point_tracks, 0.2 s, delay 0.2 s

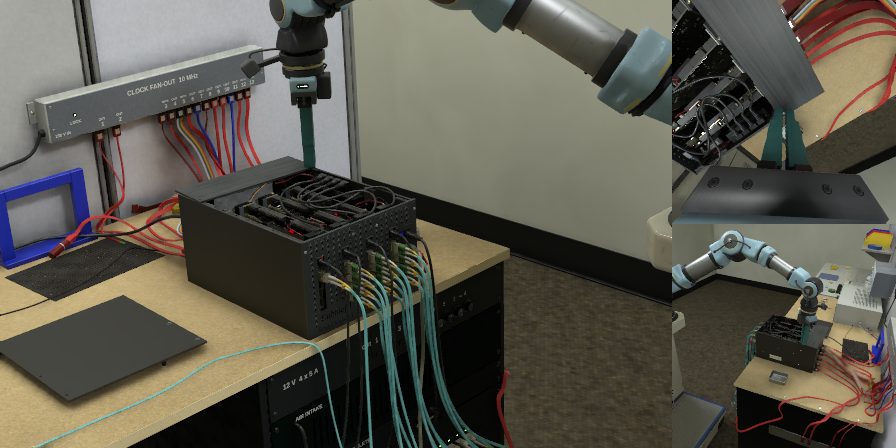R -42 -104 1759, 6 92 38, 2 -38 92, 4. Camera 720, -6 -93 -37
0: (303.2, 82.9, 1.714)
1: (308.2, 159.6, 1.748)
2: (308.8, 154.6, 1.770)

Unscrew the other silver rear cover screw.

0: (303.1, 82.9, 1.713)
1: (313.7, 158.1, 1.753)
2: (303.6, 156.2, 1.764)
